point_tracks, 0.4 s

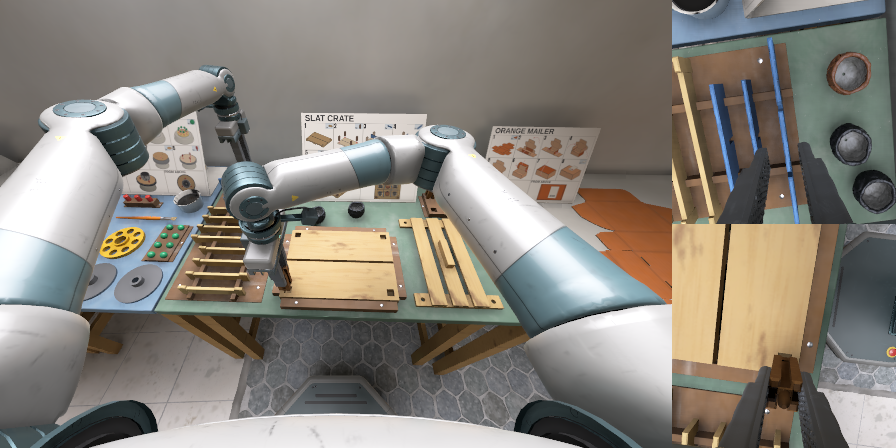R -128 121 532, 0 65 76, -3 76 -65, 27. L -316 -208 790, 0 66 75, 3 -75 66, 30. Base. Head 0 49. Camera 583, 0 -66 -75
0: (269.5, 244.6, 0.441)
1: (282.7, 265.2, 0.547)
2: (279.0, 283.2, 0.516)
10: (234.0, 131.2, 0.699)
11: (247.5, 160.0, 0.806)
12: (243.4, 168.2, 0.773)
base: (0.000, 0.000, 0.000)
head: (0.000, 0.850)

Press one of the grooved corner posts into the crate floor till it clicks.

0: (270.8, 244.8, 0.441)
1: (282.7, 270.3, 0.539)
2: (281.1, 278.0, 0.526)
base: (0.000, 0.000, -0.001)
